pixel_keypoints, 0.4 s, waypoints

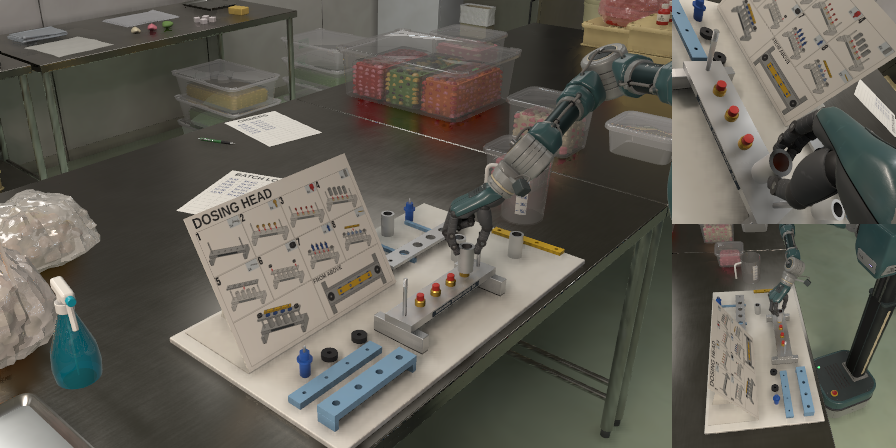R 266 48 1519, -1 91 41, -99 -6 13, 23, tips 14 26 124, 24 65 126, 5 63 125, -10 43 56, -22 42 51. Base. Camera 861, -1 -89 -45

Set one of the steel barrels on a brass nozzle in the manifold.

R633459503635540503621539502t504521494i498484495m500494498r500500500l500500500 B500500500
